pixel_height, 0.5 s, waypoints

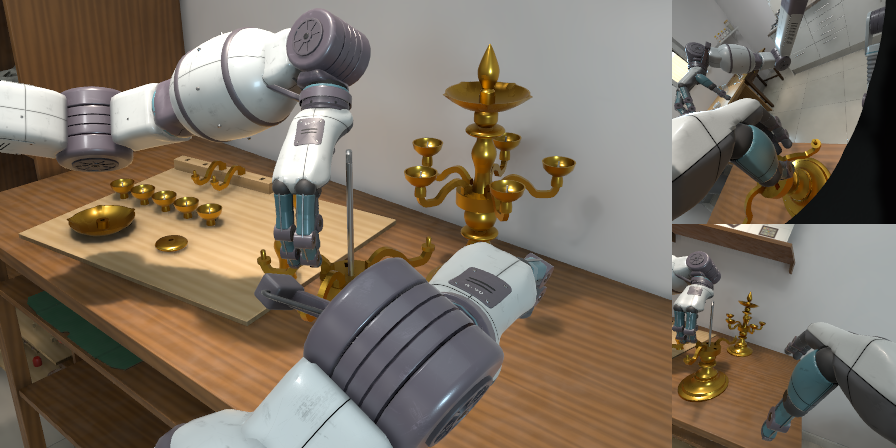R 96 386 566, 3 86 52, 65 -41 64, 119, tips 21 -14 152, 30 130 154, 6 130 155. L -47 451 903, 5 100 -2, 18 2 98, 22, tips 21 -37 153, 34 -80 155, 9 -79 154. Base. Camera 664, -1 42 91, 100 3 0

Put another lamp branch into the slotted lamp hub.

R460351277t500500500i500500500 L273183236500473498503t500502500i500499499m500498500 B500500500
